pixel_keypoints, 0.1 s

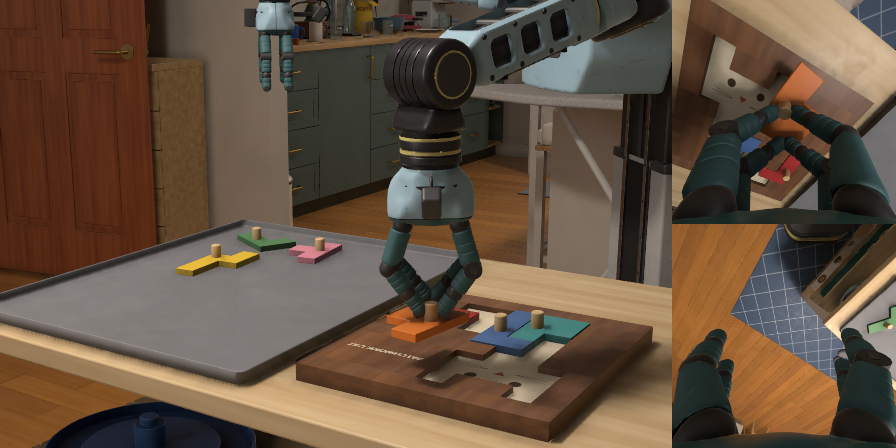R -106 -254 1788, 0 97 24, 11 24 -97, 112, tips 19 -66 131, 19 66 131, -19 66 131, -19 -66 131. L 95 73 1005, 3 98 22, -100 1 9, 7, tips 19 12 130, 19 -11 131, -19 -4 128, -19 5 128. Base. Camera 1188, -1 -97 -23

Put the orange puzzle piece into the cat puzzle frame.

R438180500i500500500m500500500r500500500 L656439476650621476671620478t500478488i500534477m500526481r500474482 B500500500
